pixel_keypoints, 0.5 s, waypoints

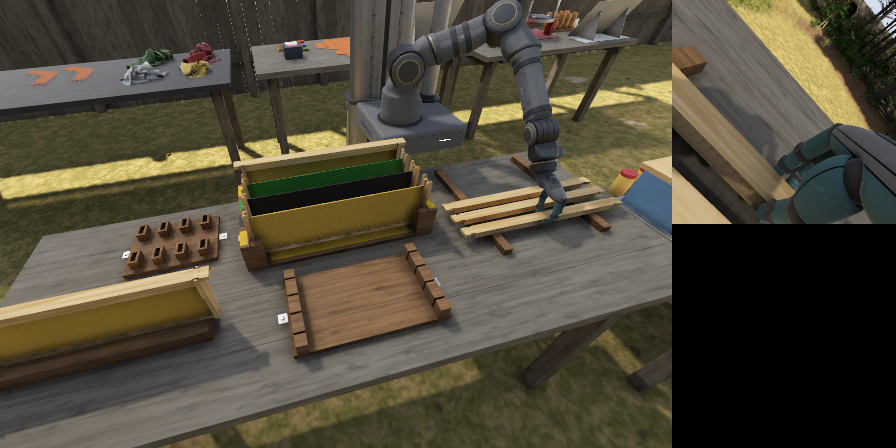R 565 -29 835, 3 73 69, 24 66 -71, 22, tips 11 26 106, 19 61 108, 1 61 109. Base. Camera 613, -3 -72 -69

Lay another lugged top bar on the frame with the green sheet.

R731401436704457438711467449t500513497i500494499m501494498 B500500500
